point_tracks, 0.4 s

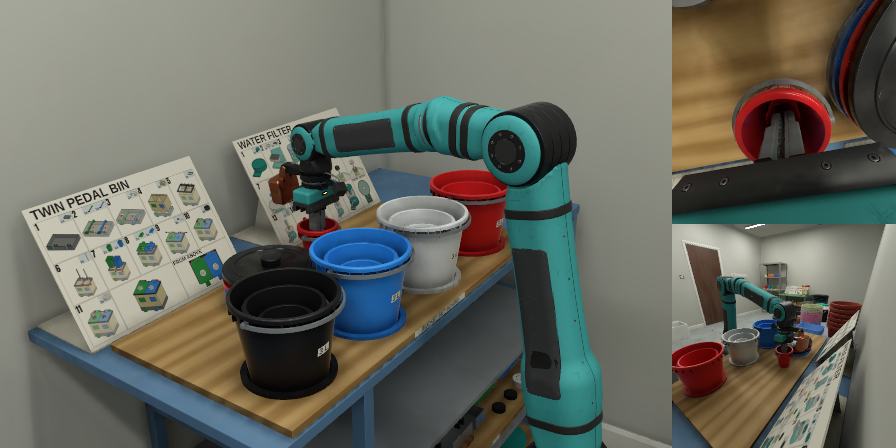R -42 26 1643, 3 93 37, -61 31 -73, 4. Camera 722, -4 -93 -37
0: (314.9, 184.5, 1.598)
1: (320.0, 232.5, 1.652)
2: (313.5, 235.8, 1.634)

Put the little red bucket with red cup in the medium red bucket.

0: (322.0, 176.7, 1.575)
1: (325.5, 220.6, 1.652)
2: (309.3, 228.7, 1.610)
